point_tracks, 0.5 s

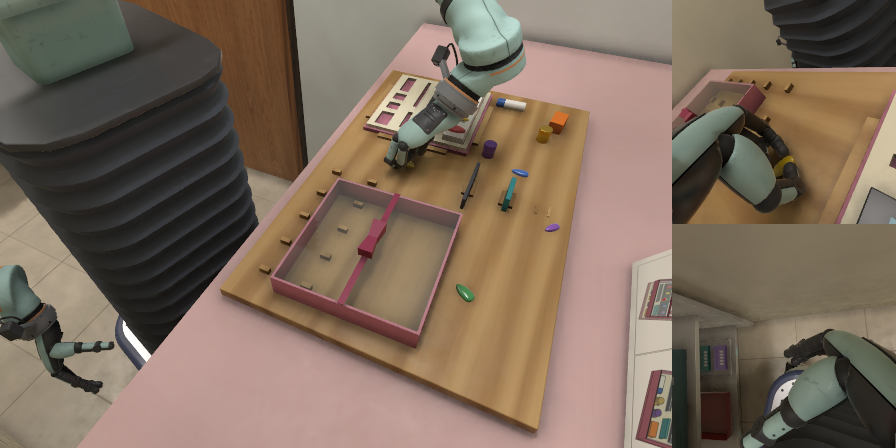R -410 250 738, 89 33 31, -42 85 33, 81, tips 13 -10 103, 18 89 104, 3 90 105. L 109 -96 677, -8 54 84, 80 -47 38, 4, tips 15 -27 90, 16 -48 92, 5 -38 54. Base. Camera 1255, -2 -67 -74
0: (22.8, 350.1, 0.700)
1: (107.1, 344.6, 0.721)
2: (93.1, 387.0, 0.754)
3: (0.013, -0.010, 0.103)
4: (0.018, 0.089, 0.104)
5: (0.003, 0.090, 0.105)
10: (421.7, 105.2, 0.576)
11: (408.4, 159.9, 0.682)
12: (397.5, 166.2, 0.673)
13: (0.015, -0.027, 0.090)
14: (0.016, -0.048, 0.092)
15: (0.005, -0.038, 0.054)
base: (0.000, 0.000, 0.000)

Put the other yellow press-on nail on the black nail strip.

0: (22.8, 350.1, 0.700)
1: (107.1, 344.5, 0.721)
2: (93.2, 386.9, 0.754)
10: (423.7, 100.4, 0.579)
11: (409.0, 156.2, 0.684)
12: (399.9, 161.6, 0.676)
13: (0.016, -0.031, 0.088)
14: (0.016, -0.044, 0.089)
